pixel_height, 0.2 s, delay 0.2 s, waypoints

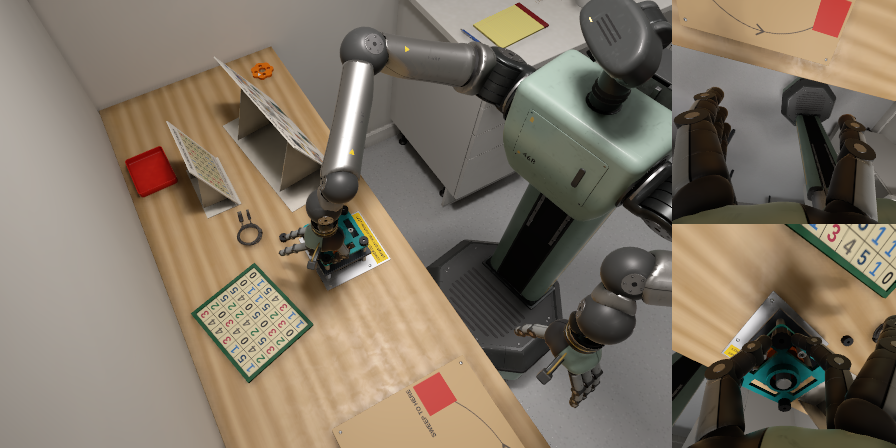R -68 1100 567, -5 100 1, -97 -5 25, 22, tips 0 -23 145, 23 103 128, 0 16 147, -23 103 128. L 369 944 257, 0 100 0, -61 0 80, 126, tips 0 76 145, 23 -74 147, 0 -74 147, -23 -74 147. Base. Camera 1222, -3 86 51, 100 4 0

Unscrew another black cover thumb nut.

R324254123500601500506t500495500i500500500m500505499r500500500 L550360277500500500500 B500500500
